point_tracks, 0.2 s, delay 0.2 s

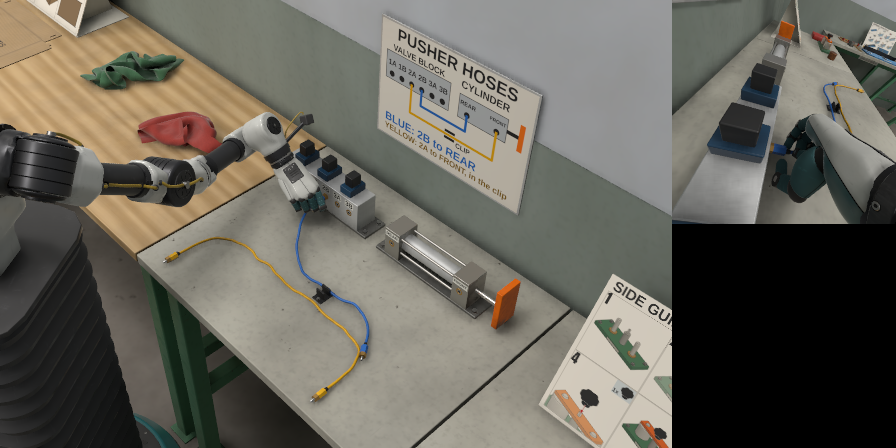R -48 -45 1989, 27 59 76, 51 58 -63, 7, tips 18 32 107, 18 63 108, 6 44 73, -10 40 64, -22 39 58. Base. Camera 1361, 0 -73 -68
0: (300.0, 172.1, 1.898)
1: (312.3, 200.9, 1.997)
2: (317.9, 207.3, 1.980)
3: (0.018, 0.032, 0.107)
4: (0.018, 0.063, 0.108)
5: (0.006, 0.044, 0.073)
6: (-0.010, 0.040, 0.064)
7: (-0.022, 0.039, 0.058)
base: (0.000, 0.000, 0.000)

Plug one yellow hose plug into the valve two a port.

0: (295.8, 166.7, 1.874)
1: (307.4, 195.4, 1.976)
2: (314.3, 202.4, 1.957)
3: (0.017, 0.028, 0.107)
4: (0.017, 0.066, 0.108)
5: (0.006, 0.044, 0.074)
6: (-0.010, 0.040, 0.065)
